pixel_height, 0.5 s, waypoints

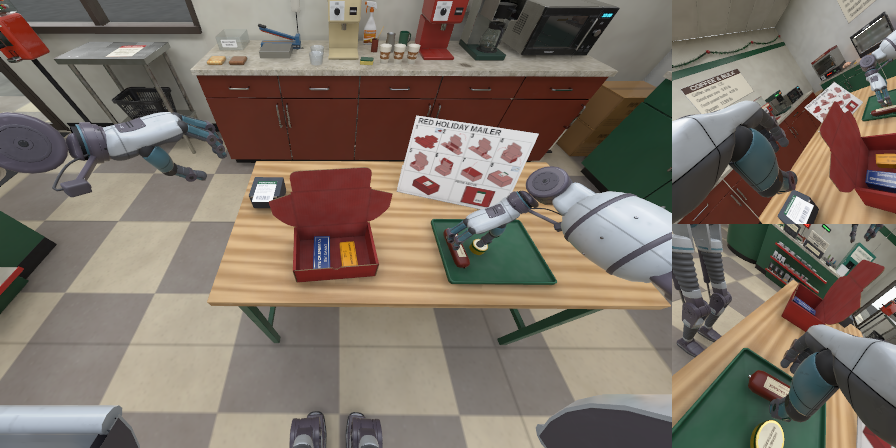R 425 629 413, 1 100 1, -100 1 -3, 60, tips 22 19 154, 30 99 155, 6 99 155. L -291 333 438, 35 86 36, -62 50 -60, 46, tips 22 -25 153, 30 -91 154, 6 -92 154. Base. Head 0 52. Camera 714, 0 79 62, 100 0 0

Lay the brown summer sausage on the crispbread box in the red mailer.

R459245036500496500493t500502499i500496500m500497499 L207161381500500500501t500500500i500500500m500500500 B500500500
